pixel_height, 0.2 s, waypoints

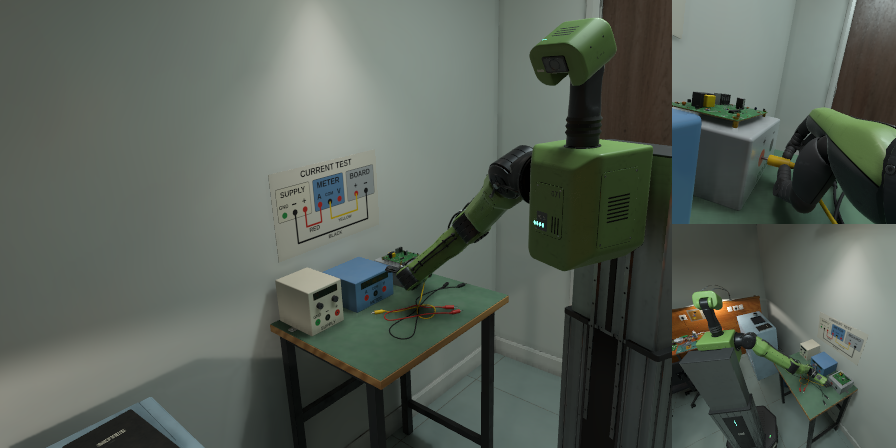R 247 768 1744, 2 76 65, 66 -50 56, 1, tips 17 35 106, 18 57 108, 6 45 62, -10 43 56. Base. Camera 801, -2 29 96, 100 8 0

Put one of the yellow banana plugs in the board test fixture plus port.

R417277033499500500499t504518490i504484489m500499501r500500500 B500500500
